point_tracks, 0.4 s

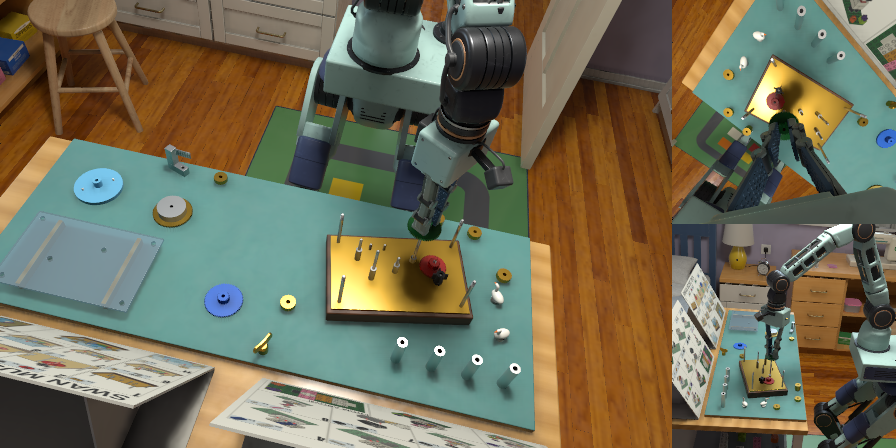R 140 -11 801, -9 61 79, -70 53 -48, 16. Base. Camera 772, 9 -61 -79
0: (447.4, 160.3, 0.707)
1: (434.6, 209.9, 0.810)
2: (419.9, 222.4, 0.793)
base: (0.000, 0.000, 0.000)

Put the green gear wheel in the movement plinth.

0: (446.0, 162.9, 0.710)
1: (430.4, 214.9, 0.809)
2: (422.2, 221.8, 0.799)
